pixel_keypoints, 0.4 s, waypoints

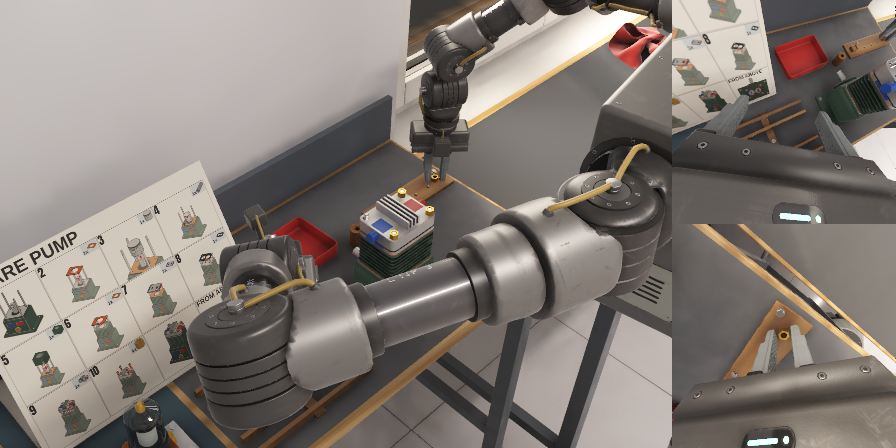R 203 -102 1750, 0 74 67, 100 -3 4, 20. L -95 84 1290, -10 11 99, 99 -10 11, 94. Camera 1128, 0 -74 -67

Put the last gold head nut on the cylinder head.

R602353500591425500604424500 L439575500
